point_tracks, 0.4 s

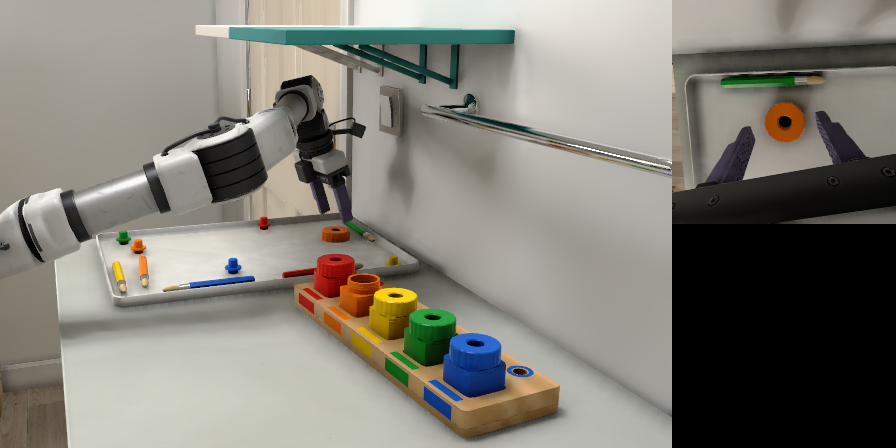R -2 -25 1417, 26 88 40, 53 22 -82, 70. Base. Camera 402, 1 -97 -26
0: (316.4, 150.4, 1.369)
1: (321.3, 204.8, 1.454)
2: (346.7, 214.8, 1.380)
base: (0.000, 0.000, 0.000)

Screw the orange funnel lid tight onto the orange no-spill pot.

0: (316.3, 151.7, 1.368)
1: (321.3, 205.9, 1.454)
2: (346.6, 216.1, 1.380)
